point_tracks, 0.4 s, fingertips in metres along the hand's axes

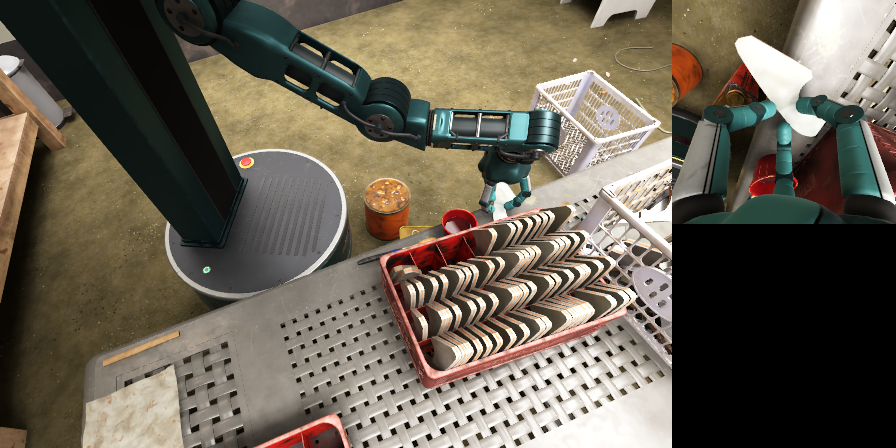R 368 -48 823, 17 67 72, 19 70 -69, 25, tips 0 -19 150, 21 12 152, -17 10 150. Camera 697, -10 -57 -81
0: (503.9, 160.5, 0.736)
1: (490.3, 195.7, 0.839)
2: (500.1, 208.7, 0.808)
3 thumb: (0.000, -0.019, 0.150)
4 index: (0.021, 0.012, 0.152)
5 middle: (-0.017, 0.010, 0.150)

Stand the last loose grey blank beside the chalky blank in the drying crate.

0: (506.5, 155.8, 0.728)
1: (489.6, 189.0, 0.838)
2: (504.6, 209.1, 0.789)
3 thumb: (0.000, -0.033, 0.153)
4 index: (0.029, 0.016, 0.152)
5 middle: (-0.029, 0.017, 0.152)
